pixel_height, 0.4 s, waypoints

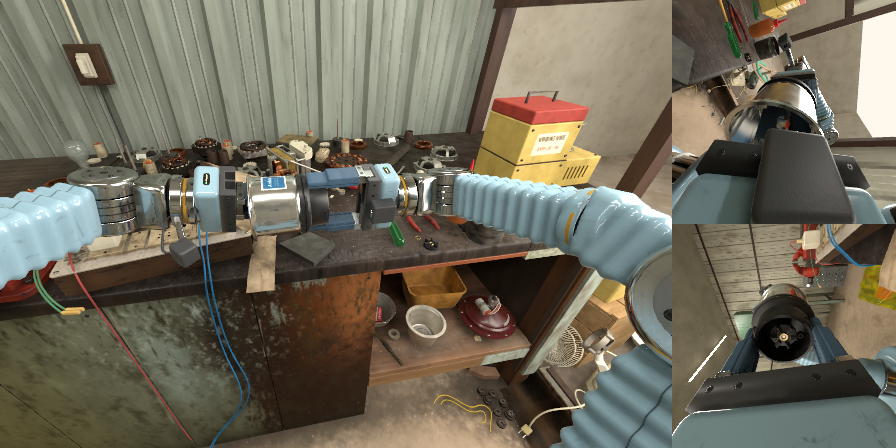R -32 226 384, -98 -1 -20, -4 99 11, 70. L -74 223 381, 94 17 28, 27 -89 -38, 21. Camera 416, 0 57 82, 100 0 0

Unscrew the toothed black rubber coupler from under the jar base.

R307202192502501499490 L295203192486501499497
